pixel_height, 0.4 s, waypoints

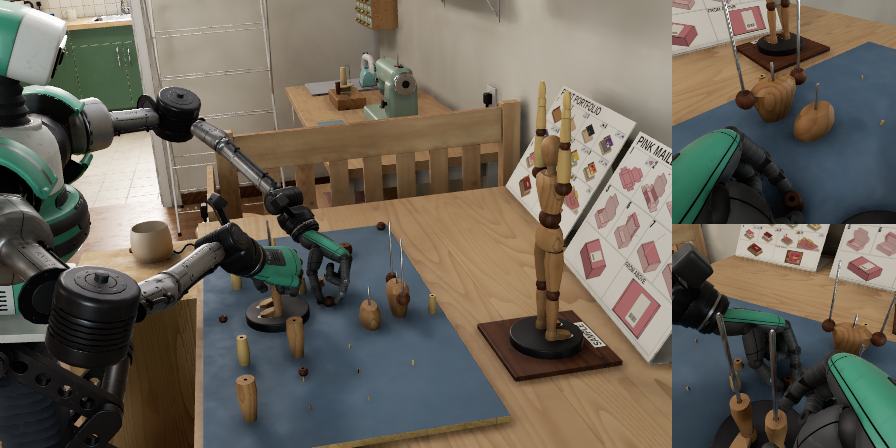R -151 587 1243, -18 81 56, 94 -3 33, 17, tips 15 25 124, 15 69 125, 6 43 74, -10 40 66, -21 39 59. L -59 652 1305, -10 84 -53, -98 0 18, 7, tips 15 -31 124, 16 -63 125, 7 -44 63, -10 -41 57, -22 -41 52. Base. Camera 679, -3 36 93, 100 7 0

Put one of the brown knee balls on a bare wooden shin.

R280287103499502501510t500493500i499506500m500500500r500500500l500500500 L327286050500508500493t501489497i502511497m500500500r499499499l500500500 B500500500
